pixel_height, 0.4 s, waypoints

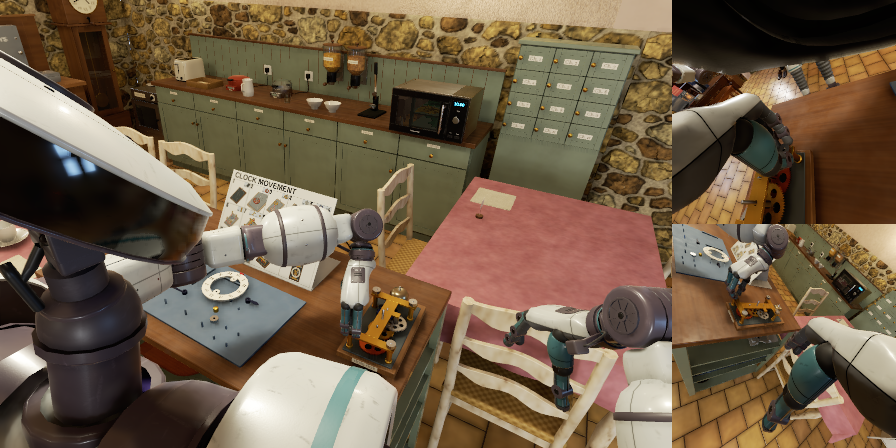R 384 586 512, 0 100 -1, -21 1 98, 119, tips 21 -14 152, 30 130 154, 6 130 155. L 63 739 763, 2 100 -4, 4 4 100, 11, tips 23 -43 153, 34 -74 155, 8 -74 154. Base. Camera 837, 2 50 86, 100 -3 0

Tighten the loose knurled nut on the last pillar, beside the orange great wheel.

R535366251500500500500t500500500i500500500 L351324100500576501489t499481493i498511496m500507497 B500500500
